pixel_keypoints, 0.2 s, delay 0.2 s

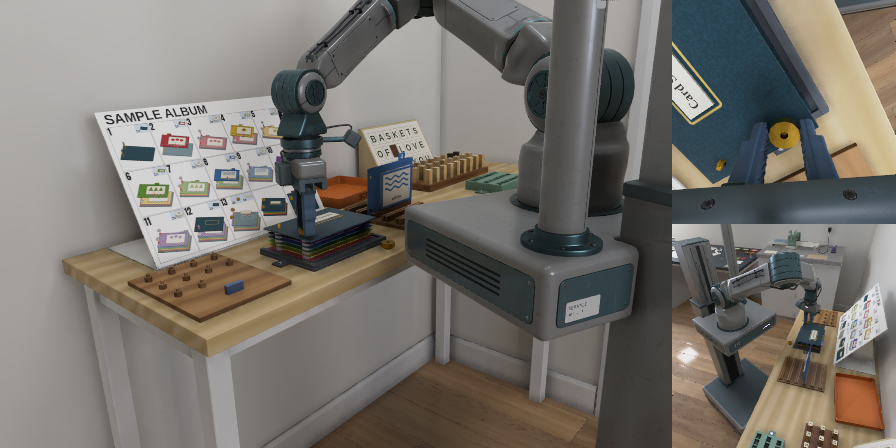R -51 3 929, 3 95 30, 34 27 -90, 26. Base. Camera 338, -4 -96 -29

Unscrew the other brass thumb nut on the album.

R466398503480495503459508503 B500500500
